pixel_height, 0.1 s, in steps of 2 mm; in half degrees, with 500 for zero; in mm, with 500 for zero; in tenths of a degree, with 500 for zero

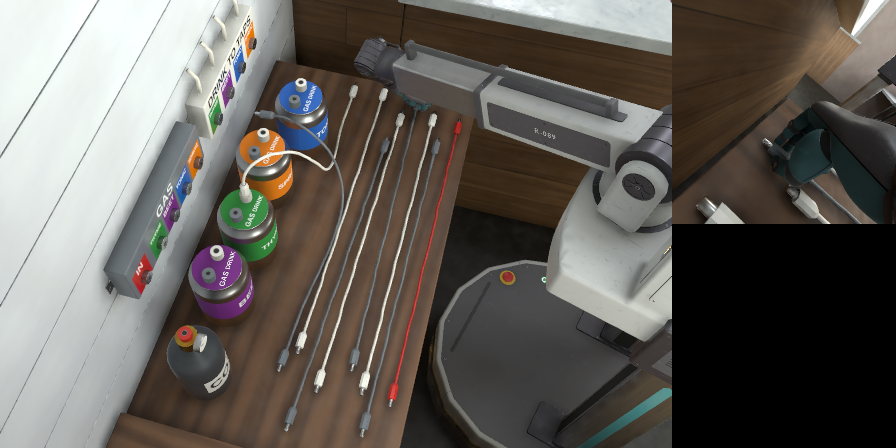R 211 1380 1137, 7 99 11, 100 -6 -8, 12, tips 15 33 121, 24 61 122, 6 59 123, -9 31 76, -18 32 67. Base. Camera 2155, 0 87 49, 100 0 0

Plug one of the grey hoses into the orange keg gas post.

R416101388500500500488t503521491i499490498m499489496r500499496l502500496 B500500500
